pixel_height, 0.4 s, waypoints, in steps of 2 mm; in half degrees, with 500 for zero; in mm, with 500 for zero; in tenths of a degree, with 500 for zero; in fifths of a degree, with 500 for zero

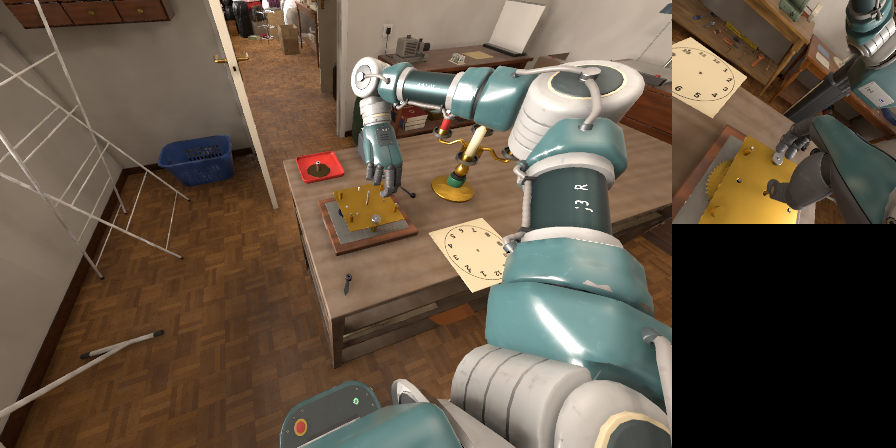R 115 362 426, -1 100 0, 23 0 -97, 35, tips 15 22 125, 24 72 125, 6 72 125, -10 40 66, -21 39 59. Base. Head -20 50. Camera 1356, 0 77 64, 100 0 0

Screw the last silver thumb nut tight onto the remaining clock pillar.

R383174496501439500500t500500500i500500500m500500500r500500500l500500500 B500500500
